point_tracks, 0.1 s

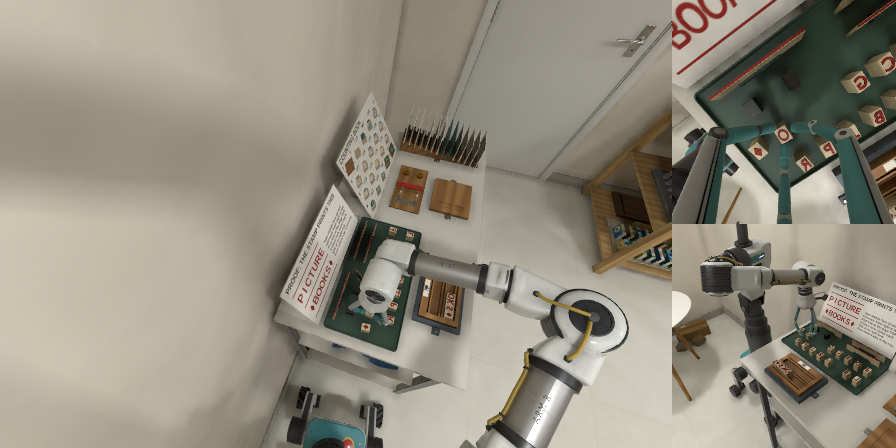R 107 272 894, 3 49 87, 99 -11 3, 26, tips 0 -20 200, 16 9 200, -18 11 200. Camera 934, 0 -54 -84
0: (372.7, 300.3, 0.790)
1: (362.0, 311.2, 0.894)
2: (376.6, 309.4, 0.895)
3: (0.000, -0.020, 0.200)
4: (0.016, 0.009, 0.200)
5: (-0.018, 0.011, 0.200)

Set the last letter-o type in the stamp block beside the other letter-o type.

0: (372.8, 300.3, 0.790)
1: (364.5, 310.9, 0.894)
2: (374.2, 309.7, 0.895)
3: (0.000, -0.018, 0.199)
4: (0.013, 0.008, 0.198)
5: (-0.013, 0.007, 0.198)
